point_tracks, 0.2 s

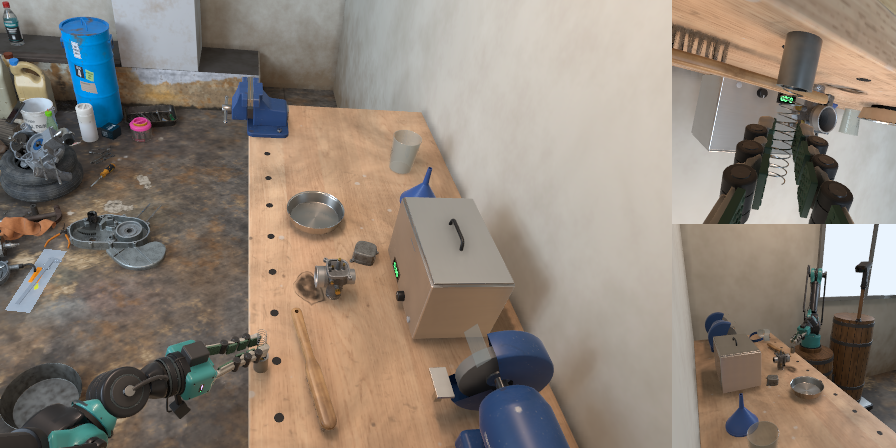R -151 228 956, 69 -10 71, -63 -58 52, 17. Camera 903, 13 -74 -66
0: (196.3, 365.3, 0.870)
1: (259.0, 352.8, 0.946)
2: (248.3, 338.9, 0.965)

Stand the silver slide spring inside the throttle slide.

0: (196.6, 365.2, 0.870)
1: (262.8, 357.4, 0.940)
2: (245.2, 334.5, 0.972)
